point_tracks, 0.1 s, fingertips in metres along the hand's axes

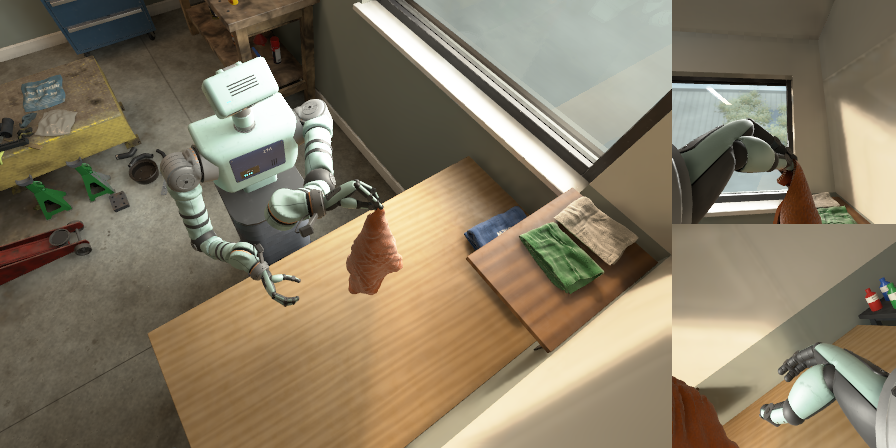R -122 200 1093, 99 11 13, -4 88 -48, 43, tips 13 12 105, 18 67 105, 3 67 105. L 89 -37 781, 89 41 21, -46 85 25, 0, tips 13 -39 105, 18 -45 106, 2 -40 104. Base. Camera 1342, 3 -48 -88
0: (255.5, 285.0, 1.077)
1: (296.2, 278.8, 1.108)
2: (294.3, 298.6, 1.078)
3 thumb: (0.013, 0.012, 0.105)
4 index: (0.018, 0.067, 0.105)
5 middle: (0.003, 0.067, 0.105)
10: (326.8, 182.2, 0.755)
11: (373.4, 210.2, 0.783)
12: (377.9, 202.3, 0.778)
13 thumb: (0.013, -0.039, 0.105)
14 index: (0.018, -0.045, 0.106)
15 middle: (0.002, -0.040, 0.104)
base: (0.000, 0.000, 0.000)

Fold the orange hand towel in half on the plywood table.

0: (255.0, 285.2, 1.077)
1: (295.7, 279.0, 1.107)
2: (293.9, 298.7, 1.077)
3 thumb: (0.013, 0.011, 0.105)
5 middle: (0.004, 0.067, 0.105)
10: (325.9, 182.4, 0.754)
11: (372.6, 210.4, 0.782)
12: (377.1, 202.5, 0.777)
13 thumb: (0.017, -0.069, 0.090)
14 index: (0.016, -0.022, 0.095)
15 middle: (0.004, -0.033, 0.100)
base: (0.000, 0.000, -0.001)
